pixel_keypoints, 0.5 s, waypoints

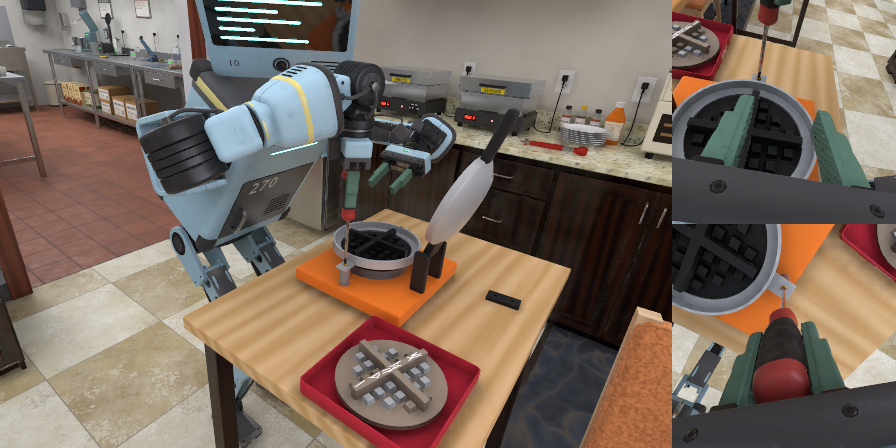R 25 -51 784, -6 90 42, 14 43 -89, 29. L 109 -91 940, -61 62 -49, -77 -31 56, 49. Base. Camera 520, 5 -90 -42

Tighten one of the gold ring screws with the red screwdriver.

R516371499516461482508464523 L573398500 B500500500
